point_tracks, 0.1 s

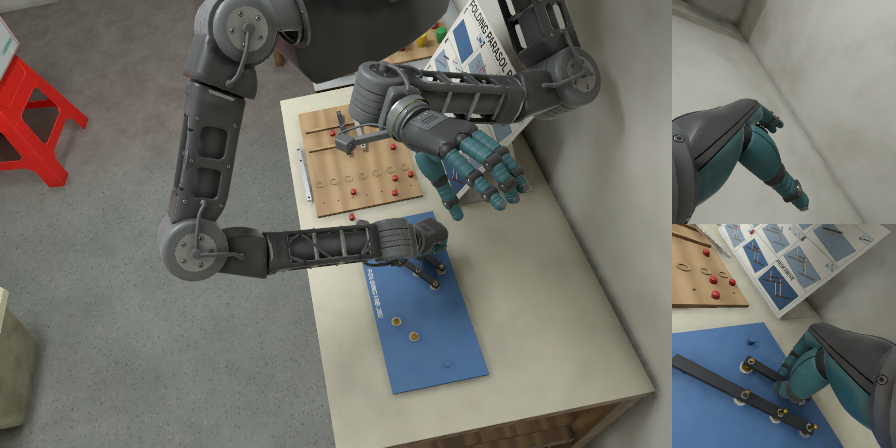R 194 61 1173, 15 54 83, 72 -63 29, 2, tips 15 33 124, 16 57 126, 7 44 71, -10 40 63. L 172 -22 656, 53 85 2, -22 12 97, 96, tips 15 12 123, 21 -106 124, 4 -106 125, -13 -107 122. Base. Camera 1048, -11 -56 -82
0: (423.0, 221.0, 1.073)
1: (420.0, 254.2, 1.170)
2: (427.0, 247.5, 1.176)
3: (0.015, 0.033, 0.124)
4: (0.016, 0.057, 0.126)
5: (0.007, 0.044, 0.071)
6: (-0.010, 0.040, 0.063)
10: (424.0, 121.3, 0.654)
11: (455.4, 211.3, 0.712)
12: (500.4, 196.7, 0.600)
13: (0.015, 0.012, 0.123)
14: (0.021, -0.106, 0.124)
15: (0.004, -0.106, 0.125)
16: (-0.013, -0.107, 0.122)
base: (0.000, 0.000, 0.000)

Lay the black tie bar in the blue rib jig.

0: (422.9, 222.7, 1.078)
1: (420.4, 255.2, 1.175)
2: (426.5, 249.3, 1.180)
3: (0.016, 0.035, 0.124)
4: (0.017, 0.054, 0.124)
5: (0.006, 0.044, 0.072)
6: (-0.010, 0.040, 0.064)
